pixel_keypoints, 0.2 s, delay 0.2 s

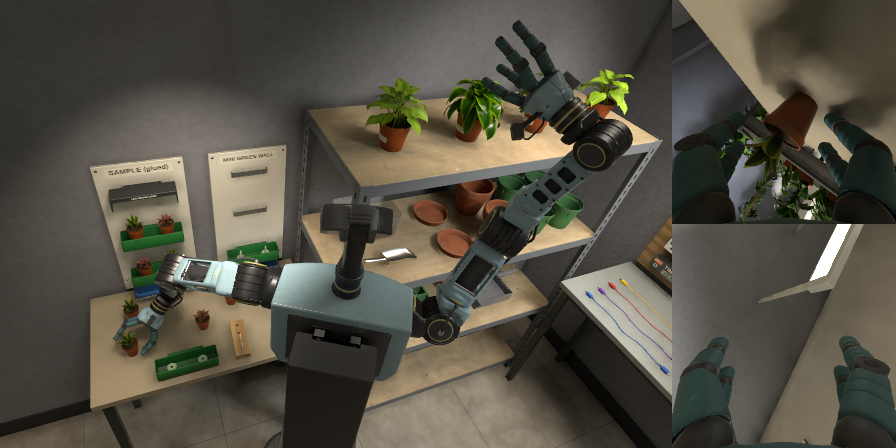R 290 -288 780, -65 -73 23, -15 -17 -97, 112, tips 19 -66 131, 19 66 131, -19 66 131, -19 -66 131. L -690 401 1516, -59 80 -8, 74 58 33, 82, tips 19 50 131, 19 -49 131, -19 -53 131, -19 48 131. Base. Camera 1421, 11 -75 -66

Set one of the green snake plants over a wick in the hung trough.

R717320500657280500673220500i500500500m500500500 L316630495310685498280662497t500500500i500500500m500504500r500502500 B500500500
